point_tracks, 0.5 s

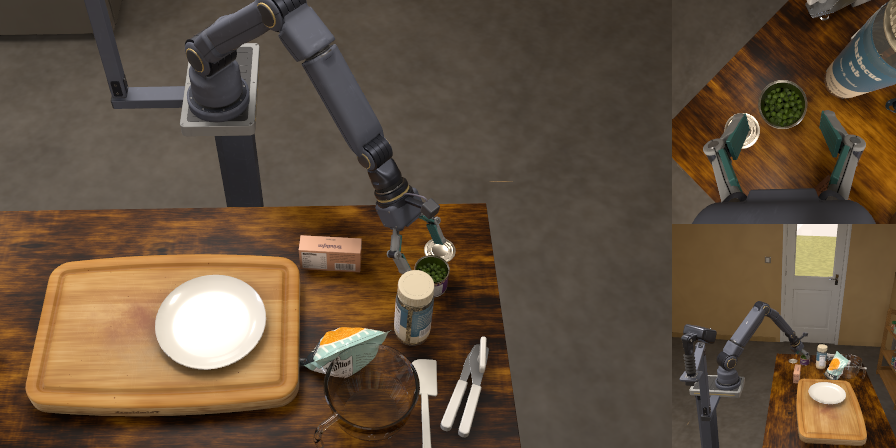R 162 59 1678, 41 82 40, -70 57 -44, 84. Camera 1430, -2 -62 -79
0: (396.9, 201.8, 1.629)
1: (439.7, 238.7, 1.700)
2: (403.3, 271.3, 1.655)

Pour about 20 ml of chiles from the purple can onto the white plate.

0: (409.6, 228.1, 1.655)
1: (451.3, 263.4, 1.726)
2: (415.8, 296.2, 1.681)
